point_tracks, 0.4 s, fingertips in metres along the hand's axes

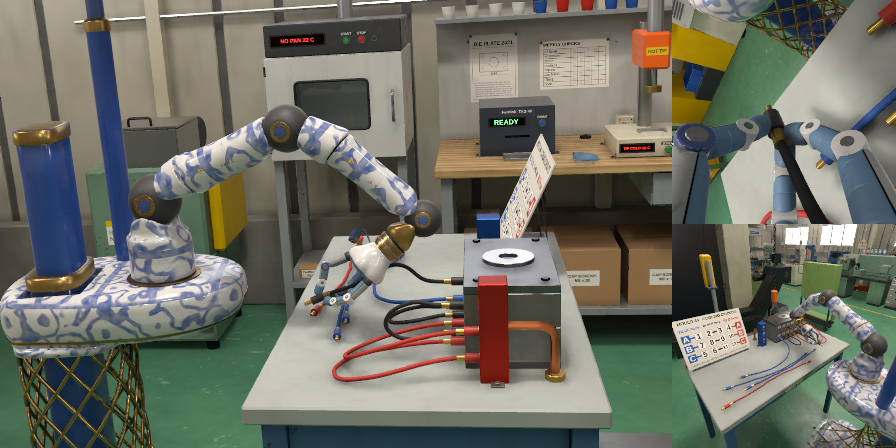R -18 149 1787, -76 64 15, 65 73 19, 7, tips 0 -21 145, 6 4 143, -5 4 143. Base. Camera 1525, -6 -96 -26
0: (371.5, 259.3, 1.769)
1: (321.8, 291.9, 1.785)
2: (330.4, 301.4, 1.790)
3 thumb: (0.000, -0.021, 0.145)
4 index: (0.006, 0.004, 0.143)
5 middle: (-0.005, 0.004, 0.143)
base: (0.000, 0.000, 0.000)

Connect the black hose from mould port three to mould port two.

0: (372.0, 247.7, 1.747)
1: (328.3, 280.0, 1.798)
2: (338.3, 290.5, 1.796)
3 thumb: (0.000, 0.000, 0.134)
4 index: (-0.017, -0.010, 0.125)
5 middle: (0.016, -0.009, 0.125)
